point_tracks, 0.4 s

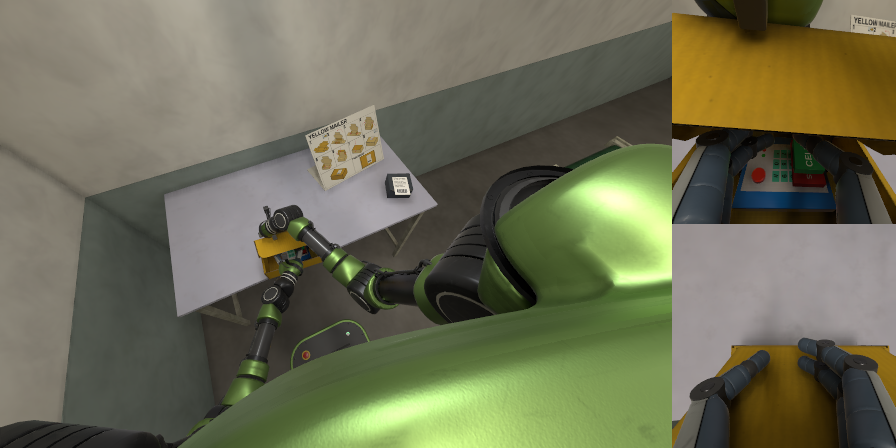R -258 29 941, -17 12 98, 92 -35 20, 30, tips 0 -24 146, 12 24 146, -12 22 148. L -203 94 920, -30 -63 71, 95 -28 16, 22, tips 0 18 145, 12 -25 150, -12 -18 146. Base. Camera 971, 0 -50 -87
0: (270.3, 227.2, 0.823)
1: (267.9, 232.1, 0.936)
2: (279.4, 227.9, 0.946)
3: (0.000, -0.024, 0.146)
4: (0.012, 0.024, 0.146)
5: (-0.012, 0.022, 0.148)
10: (290.4, 268.5, 0.835)
11: (290.7, 244.3, 0.924)
12: (280.6, 247.3, 0.917)
13: (0.000, 0.018, 0.145)
14: (0.012, -0.025, 0.150)
15: (-0.012, -0.018, 0.146)
base: (0.000, 0.000, 0.000)

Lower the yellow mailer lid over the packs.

0: (273.3, 233.7, 0.831)
1: (270.3, 237.7, 0.944)
2: (281.7, 233.5, 0.954)
4: (0.012, 0.023, 0.146)
5: (-0.012, 0.023, 0.147)
10: (287.6, 279.4, 0.816)
11: (288.8, 253.9, 0.906)
12: (278.5, 256.8, 0.900)
13: (0.000, 0.021, 0.146)
14: (0.012, -0.019, 0.147)
15: (-0.012, -0.020, 0.146)
